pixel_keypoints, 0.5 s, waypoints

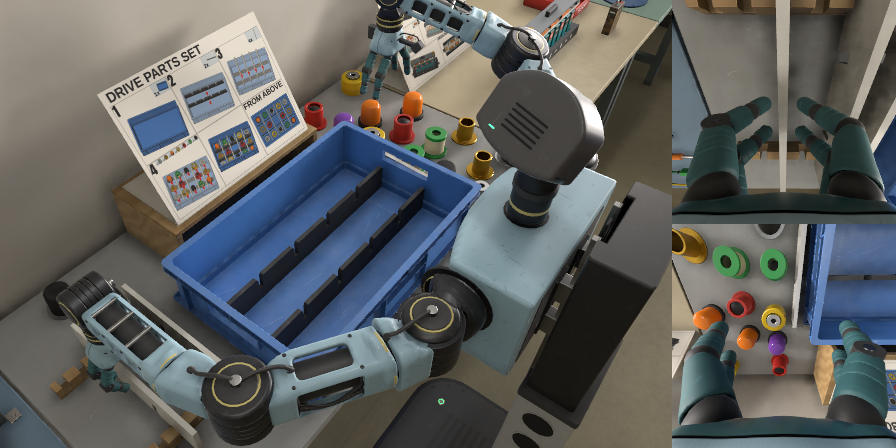R 120 -348 1370, 1 68 73, -62 58 -53, 112, tips 19 -66 131, 19 66 131, -19 66 131, -19 -66 131. L -377 267 1035, 1 69 73, 63 -57 53, 26, tips 19 21 131, 19 -21 131, -19 -21 131, -19 21 131. Base. Camera 1021, 0 -68 -73

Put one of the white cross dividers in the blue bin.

R552213500t500500500i500500500m500500500r500500500 L277673514307711514284740512t500500500i500500500m500500500r500500500 B500500500
